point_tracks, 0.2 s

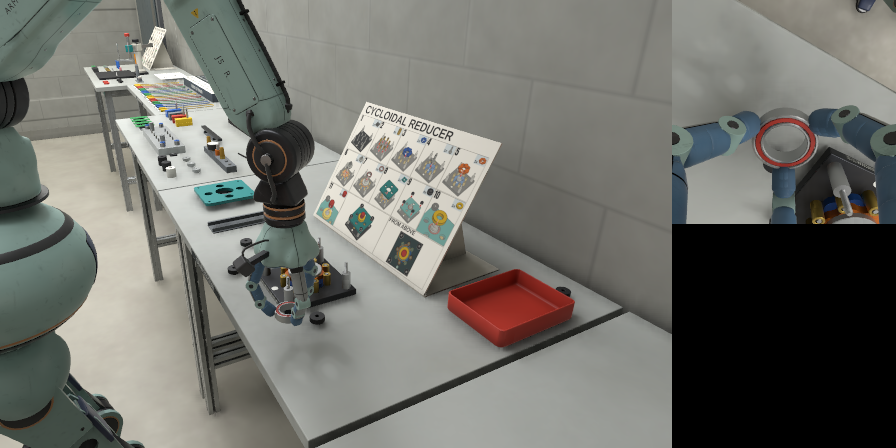R -72 130 786, 1 91 41, -44 -37 82, 40, tips 0 -27 146, 25 13 146, -25 14 146. Base. Camera 1305, 0 -91 -42
0: (284.9, 237.3, 0.737)
1: (295.8, 316.9, 0.761)
2: (281.7, 297.4, 0.810)
3: (0.000, -0.027, 0.146)
4: (0.025, 0.013, 0.146)
5: (-0.025, 0.014, 0.146)
base: (0.000, 0.000, 0.000)

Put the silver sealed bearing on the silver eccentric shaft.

0: (290.0, 203.2, 0.763)
1: (297.6, 279.2, 0.793)
2: (289.0, 266.2, 0.832)
3: (0.000, -0.013, 0.140)
4: (0.004, 0.004, 0.137)
5: (-0.006, 0.004, 0.137)
